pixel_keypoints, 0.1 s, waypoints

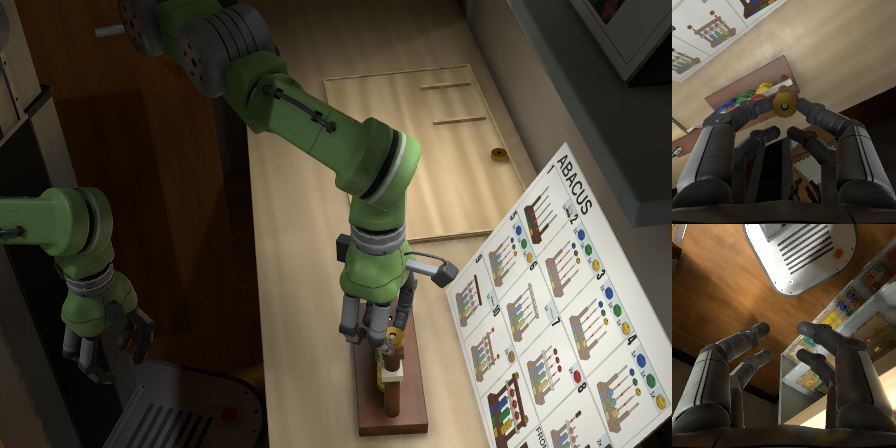R -302 184 1229, 4 75 66, 69 -50 52, 30, tips 18 -23 146, 18 23 147, -18 23 147, -18 -23 147. L 51 128 1074, 4 75 66, -43 61 -67, 22, tips 19 19 146, 18 -19 146, -18 -12 144, -18 12 144. Base. Camera 982, -4 -75 -66

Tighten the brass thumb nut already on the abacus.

R262608500265716499296682501t500499500i500501500m500501500r500499500 L543544503537662509550643496t500490497i500515495m500508497r500492497 B500500500
